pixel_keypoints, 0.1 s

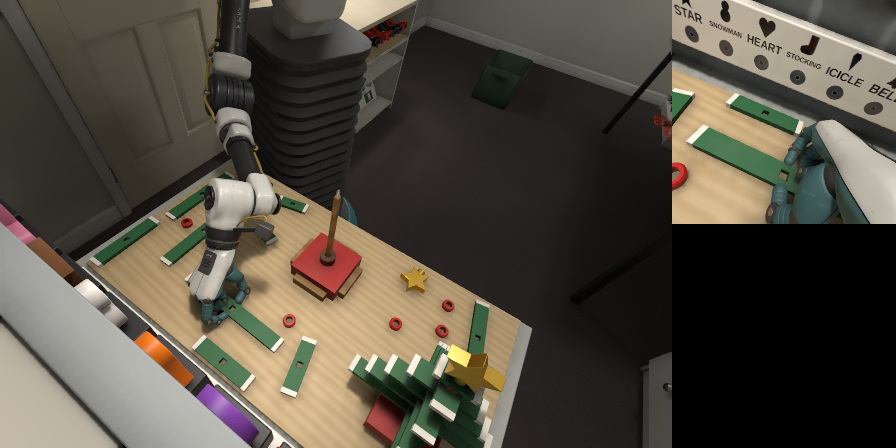R -203 171 647, 19 76 62, -54 61 -58, 13, tips 18 27 107, 17 65 108, 6 44 68, -9 40 61, -21 39 55. Base. Camera 637, 11 -63 -77

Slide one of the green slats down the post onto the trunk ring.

R369560479399617476392629487t500511495i502487494m500500498r500500498l500500499 B500500500
